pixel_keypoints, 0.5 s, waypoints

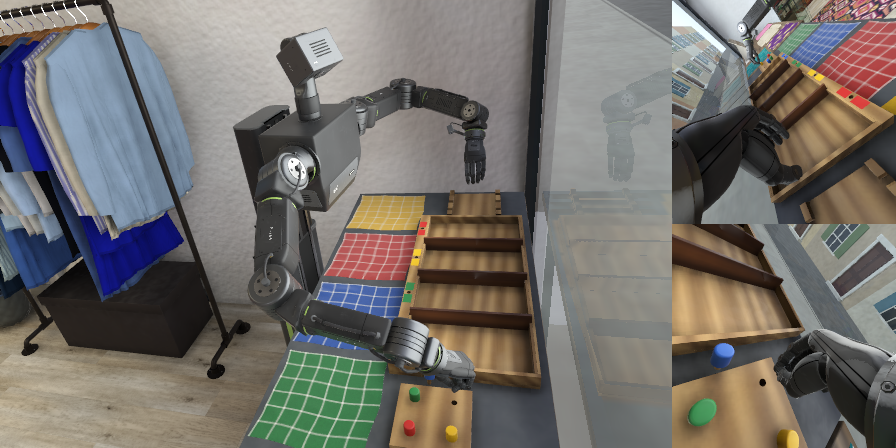R 234 324 935, 15 86 49, 93 -28 22, 0, tips 15 43 98, 19 46 103, 4 37 98, -8 36 47, -18 35 43. L 428 -149 1493, 15 86 49, 26 -52 81, 39, tips 12 -14 104, 18 -65 105, 3 -65 105, -10 -66 102, -23 -67 92. Base. Camera 844, -15 -86 -49

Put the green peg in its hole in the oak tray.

R614670496611739496620734496t498492506i501499502m501505508r500498508l500498507 L632376500633424497632434503t500500500i500500500m500500500r500501500l500500500 B500500500
